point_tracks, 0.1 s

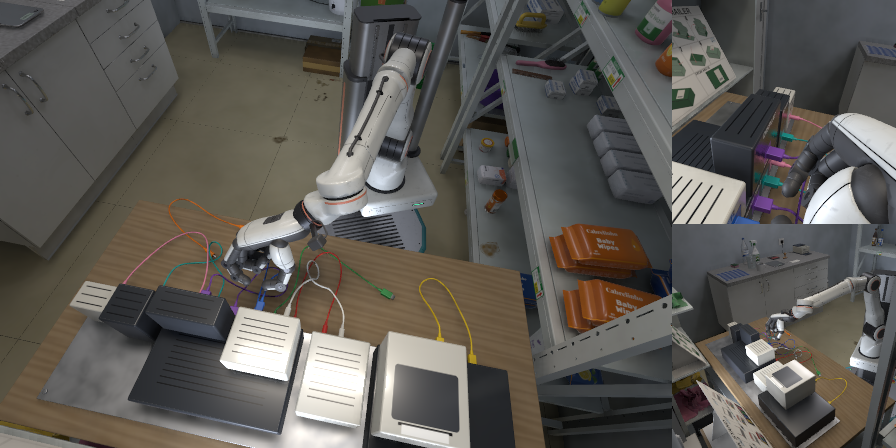R -172 135 715, -20 86 46, -97 -25 4, 10, tips 23 45 154, 25 89 157, 9 62 105, -14 57 94, -30 55 85. Base. Camera 810, 5 -57 -82
0: (260.7, 239.0, 0.659)
1: (262.0, 287.5, 0.714)
2: (248.8, 284.0, 0.715)
3: (0.023, 0.045, 0.154)
4: (0.025, 0.089, 0.157)
5: (0.009, 0.062, 0.105)
6: (-0.014, 0.057, 0.094)
7: (-0.030, 0.055, 0.085)
base: (0.000, 0.000, 0.000)

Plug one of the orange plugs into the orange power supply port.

0: (251.2, 224.2, 0.677)
1: (257.0, 272.3, 0.733)
2: (243.6, 270.7, 0.732)
3: (0.025, 0.044, 0.154)
4: (0.024, 0.089, 0.157)
6: (-0.014, 0.057, 0.093)
